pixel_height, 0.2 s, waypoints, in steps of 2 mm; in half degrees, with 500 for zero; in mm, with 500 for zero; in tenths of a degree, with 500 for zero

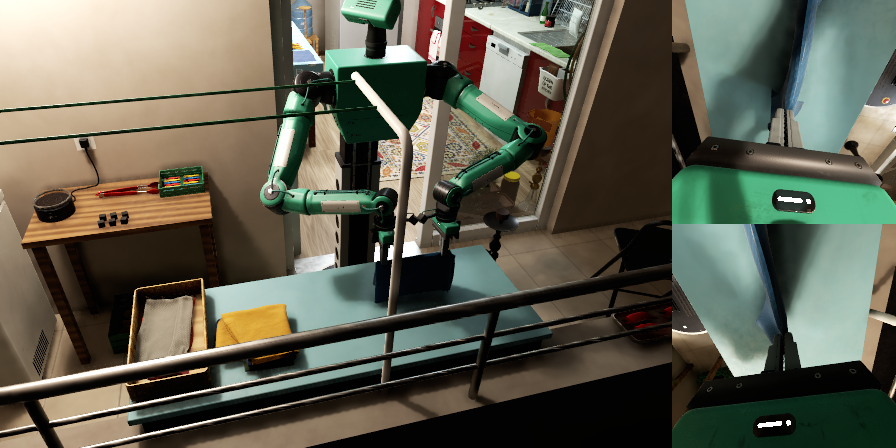R 161 1039 1269, 2 99 -13, 22 -13 -97, 4. L 363 1039 1316, 5 99 -13, -22 13 97, 2. Base. Camera 2013, 0 58 82, 100 -1 0

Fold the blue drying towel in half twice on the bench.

R383259487500500500502 L443250487500500500498 B500500500
